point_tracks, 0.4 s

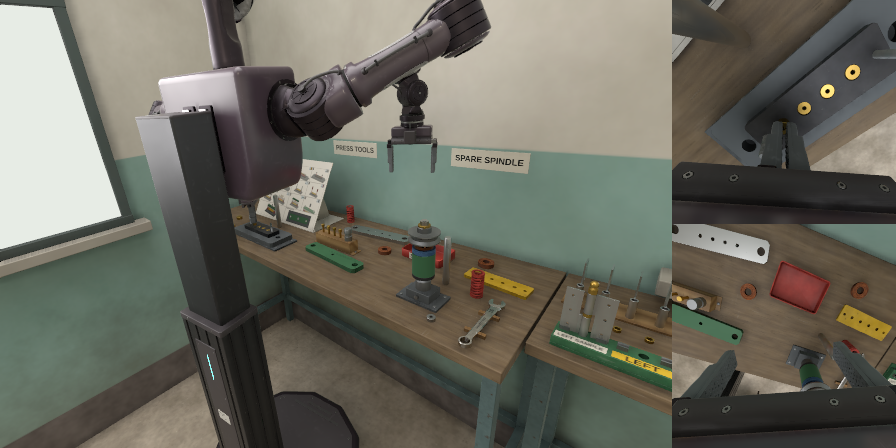R 224 -166 1014, 8 93 37, 94 6 -35, 110. L -345 -18 1437, 7 93 37, 1 37 -93, 4. Base. Camera 561, -8 -92 -37
0: (411.0, 125.3, 0.969)
1: (389.0, 166.9, 1.036)
2: (433.4, 167.2, 0.991)
10: (248.0, 191.4, 1.392)
11: (252.2, 219.8, 1.426)
12: (253.4, 217.8, 1.448)
base: (0.000, 0.000, 0.000)

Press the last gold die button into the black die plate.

0: (411.4, 125.4, 0.970)
1: (389.3, 167.0, 1.036)
2: (433.8, 167.4, 0.992)
10: (248.7, 195.1, 1.399)
11: (252.8, 223.5, 1.431)
12: (254.2, 221.1, 1.456)
